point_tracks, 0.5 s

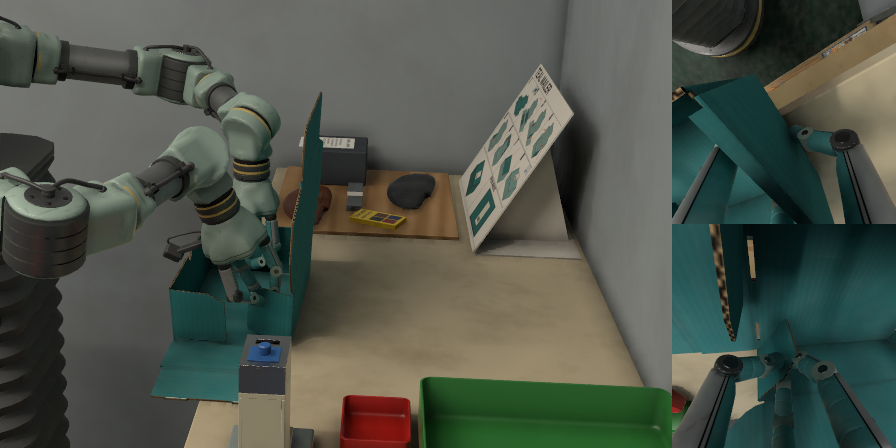R -107 106 1604, 35 81 47, 46 -58 67, 0, tips 0 -8 141, 3 3 147, -6 3 147. L -139 64 1847, -2 94 34, 7 -33 94, 4, tips 0 13 142, 6 -6 140, -4 -7 140. Base. Camera 707, 3 -94 -34
0: (228.9, 229.3, 1.547)
1: (257.8, 300.8, 1.597)
2: (264.7, 292.1, 1.610)
3: (0.000, -0.008, 0.141)
4: (0.003, 0.003, 0.147)
5: (-0.006, 0.003, 0.147)
10: (251.0, 193.1, 1.807)
11: (252.7, 259.0, 1.859)
12: (250.8, 264.2, 1.836)
13: (0.000, 0.013, 0.142)
14: (0.006, -0.006, 0.140)
15: (-0.004, -0.007, 0.140)
base: (0.000, 0.000, 0.000)

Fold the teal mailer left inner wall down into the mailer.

0: (227.2, 232.8, 1.525)
1: (250.3, 313.1, 1.563)
2: (259.5, 288.3, 1.609)
3: (0.000, 0.012, 0.128)
4: (-0.031, -0.016, 0.114)
5: (0.028, -0.018, 0.113)
10: (250.8, 179.3, 1.798)
11: (252.7, 243.9, 1.858)
12: (249.1, 253.0, 1.818)
13: (0.000, 0.024, 0.145)
14: (0.017, -0.012, 0.144)
15: (-0.017, -0.012, 0.143)
